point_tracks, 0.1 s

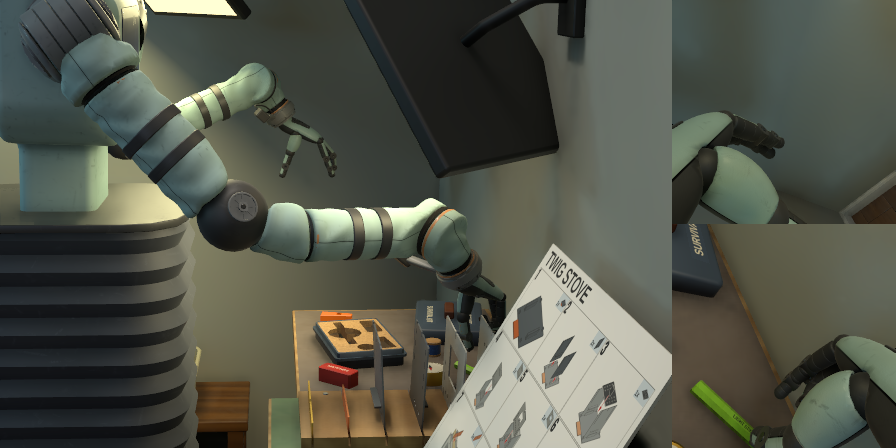R 211 170 1613, 0 98 21, 86 -10 51, 17, tips 13 19 104, 13 59 105, 5 36 63. L -58 -104 2243, -1 98 21, -99 2 -14, 81, tips 13 10 103, 18 -89 104, 3 -89 105. Camera 568, 1 -98 -21
0: (483.0, 259.8, 1.588)
1: (470.2, 342.2, 1.603)
2: (490.3, 338.2, 1.622)
3: (0.013, 0.019, 0.104)
4: (0.013, 0.059, 0.105)
5: (0.005, 0.036, 0.063)
10: (306.5, 112.1, 2.218)
11: (281.5, 171.9, 2.237)
12: (331.1, 171.1, 2.250)
13: (0.013, 0.010, 0.103)
14: (0.018, -0.089, 0.104)
15: (0.003, -0.089, 0.105)

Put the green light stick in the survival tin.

0: (483.0, 262.1, 1.589)
1: (471.4, 344.2, 1.606)
2: (489.1, 340.6, 1.622)
3: (0.013, 0.023, 0.104)
4: (0.013, 0.057, 0.105)
5: (0.005, 0.036, 0.062)
10: (306.6, 112.0, 2.219)
11: (281.6, 171.8, 2.237)
12: (331.1, 171.0, 2.251)
